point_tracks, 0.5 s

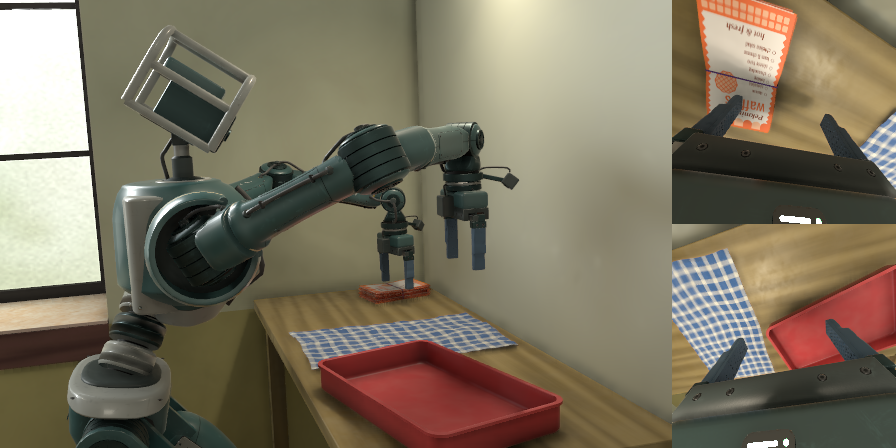R 230 59 1306, 5 99 14, 22 12 -97, 110. L 156 144 1870, 6 99 13, 43 10 -90, 110. Base. Camera 460, -5 -99 -13
0: (462.2, 189.3, 1.290)
1: (450.4, 250.4, 1.369)
2: (478.6, 262.4, 1.243)
10: (393.8, 233.0, 1.854)
11: (409.3, 283.6, 1.811)
12: (383.7, 275.2, 1.928)
base: (0.000, 0.000, 0.000)

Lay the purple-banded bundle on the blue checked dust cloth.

0: (462.2, 189.3, 1.290)
1: (450.4, 250.4, 1.369)
2: (478.7, 262.4, 1.243)
10: (396.2, 245.4, 1.871)
11: (408.6, 294.7, 1.842)
12: (388.6, 287.8, 1.932)
